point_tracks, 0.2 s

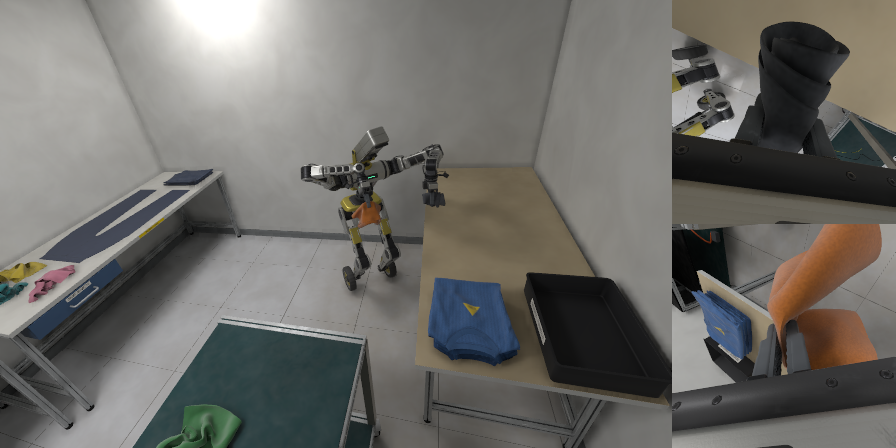R 176 -98 1691, 23 97 -9, -8 11 99, 8. L 530 -132 1749, 14 86 49, -4 50 -87, 35. Base. Camera 1913, -13 -83 -54
0: (362.3, 183.5, 1.701)
1: (368.1, 204.4, 1.677)
2: (367.1, 205.2, 1.704)
10: (430.3, 179.3, 1.690)
11: (431.1, 201.5, 1.725)
12: (428.9, 197.2, 1.773)
base: (0.000, 0.000, 0.000)

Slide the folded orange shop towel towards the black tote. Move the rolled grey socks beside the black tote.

0: (362.3, 183.4, 1.701)
1: (368.1, 204.3, 1.678)
2: (367.2, 205.1, 1.703)
10: (430.3, 179.3, 1.690)
11: (431.1, 201.4, 1.725)
12: (428.9, 197.2, 1.773)
base: (0.000, 0.000, -0.008)
